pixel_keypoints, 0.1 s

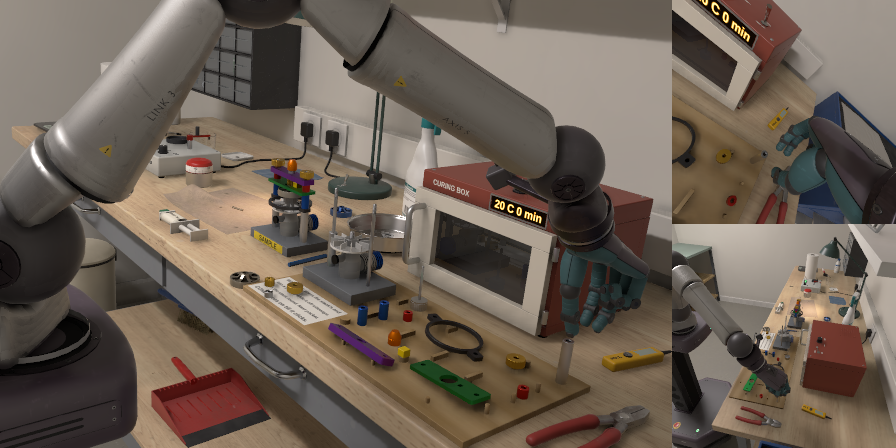R 295 116 853, -7 95 31, 80 -13 58, 24, tips 15 27 124, 24 67 125, 6 67 125, -10 41 66, -21 39 59. Base. Camera 456, 7 -95 -31

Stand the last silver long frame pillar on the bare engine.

R757506510726652508751640511t500500500i500500500m500500500r500500499l500500500 B500500500
